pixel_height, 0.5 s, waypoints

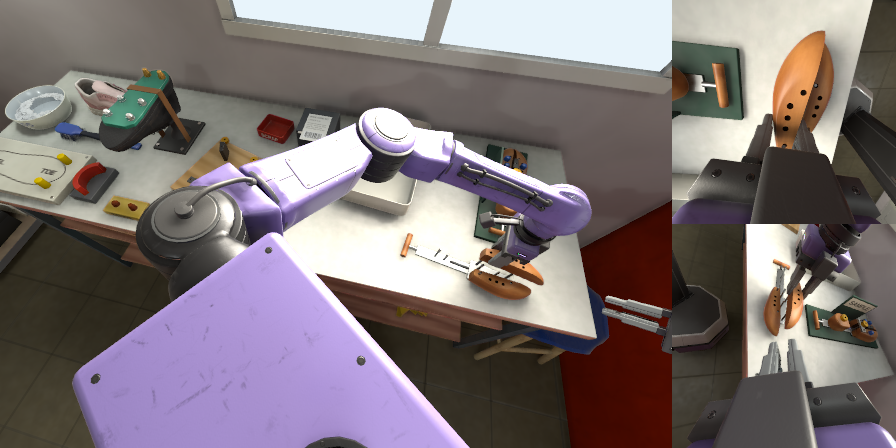R 547 565 123, -64 56 52, 20 -53 82, 14. L 386 622 256, 0 100 0, -43 0 -91, 32. Base. Head 48 61. Camera 700, 0 88 48, 100 0 0

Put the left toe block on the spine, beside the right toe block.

R611306135 L496255070500500500468 B500500500 E500500
